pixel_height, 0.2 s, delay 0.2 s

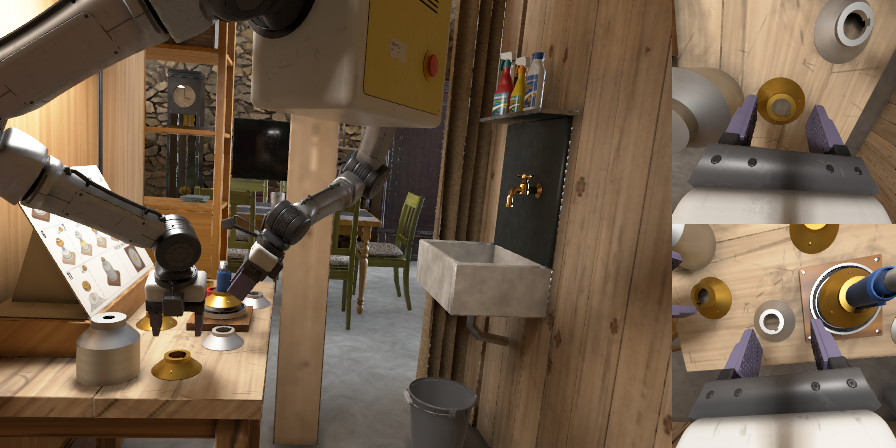R -186 291 984, -56 83 -7, -13 0 99, 61. L -263 321 824, -6 94 34, 99 0 17, 61. Base. Camera 404, 1 14 99, 100 -7 0

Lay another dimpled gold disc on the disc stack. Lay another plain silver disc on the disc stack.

R220303084500502496500 L177327075500500500500 B500500500
